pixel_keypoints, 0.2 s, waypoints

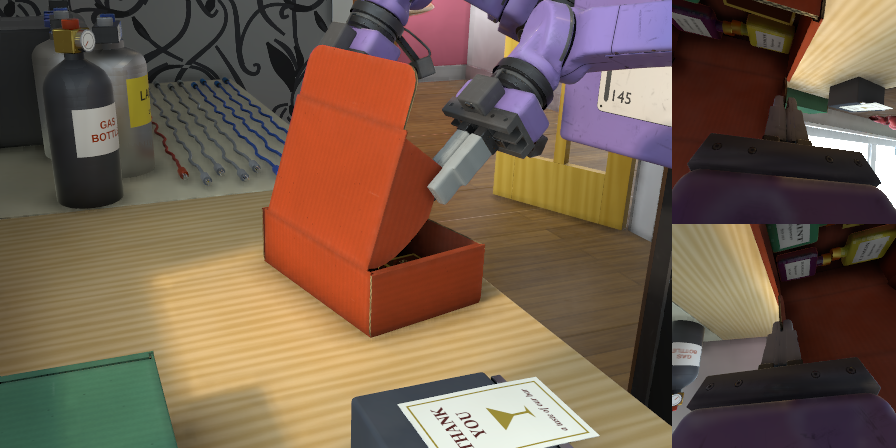R -21 -123 929, -49 87 -1, 54 30 -79, 2. L 105 -40 783, -64 75 -17, 56 31 -77, 5. Base. Camera 1119, 0 -93 -36

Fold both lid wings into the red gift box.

R565280541498375520504378523 L681389561615478534602469527 B500500501
